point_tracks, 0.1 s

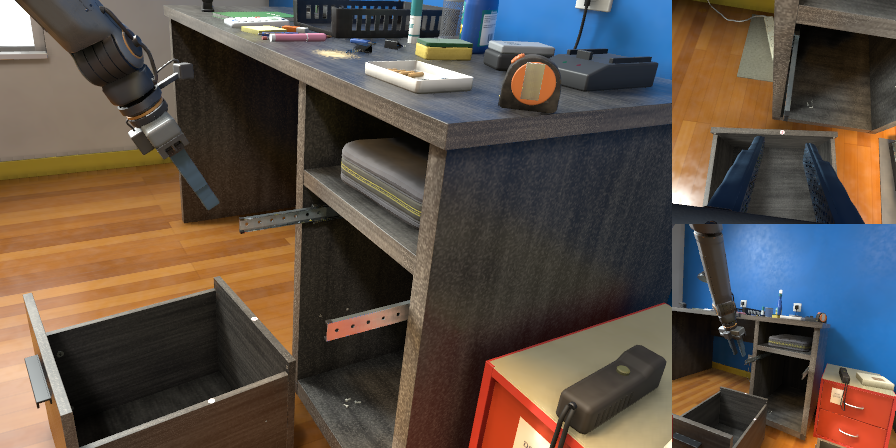R -226 -50 994, 38 72 58, 46 40 -80, 45. Camera 927, 5 -91 -42
0: (165.8, 138.0, 0.925)
1: (199.1, 187.3, 1.020)
2: (209.6, 200.7, 0.968)

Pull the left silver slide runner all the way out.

0: (154.8, 125.1, 0.909)
1: (189.4, 176.7, 1.005)
2: (199.5, 189.7, 0.953)
